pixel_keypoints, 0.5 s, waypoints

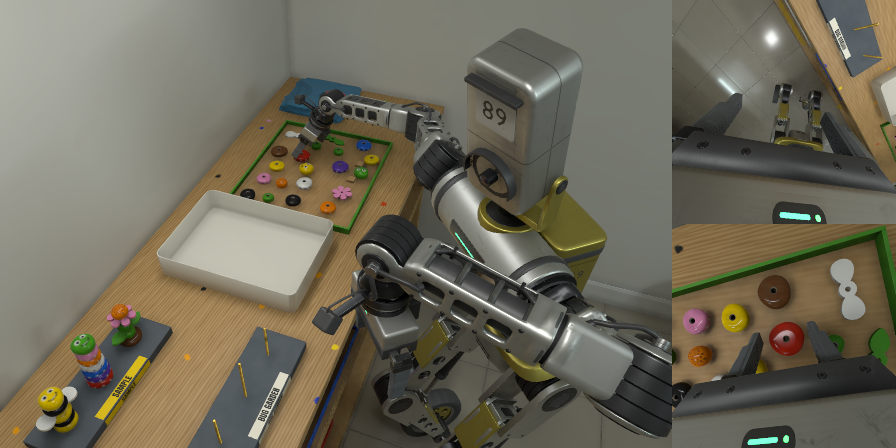R -109 -235 1737, -47 51 72, 35 -64 68, 62. L 59 179 785, 0 73 69, -33 -65 69, 110. Base. Camera 1069, 1 -73 -69

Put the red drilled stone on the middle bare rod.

R482357509 B500500500
